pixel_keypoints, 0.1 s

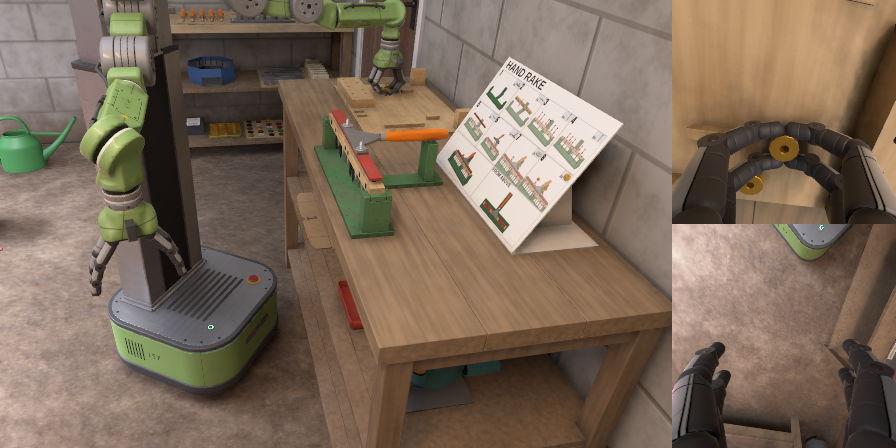R -358 89 975, -4 84 54, 90 -20 38, 126, tips 18 -74 147, 18 74 147, -18 74 147, -18 -74 147. L 165 -435 1796, -4 85 53, -94 15 -31, 0, tips 18 8 132, 18 -8 132, -18 -7 132, -18 8 132. Base. Camera 1399, 4 -84 -54

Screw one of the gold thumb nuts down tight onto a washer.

R292488500260586500344558500i500500500m500500500 L551247497t500496496i500508495m500507495r500492495 B500500500
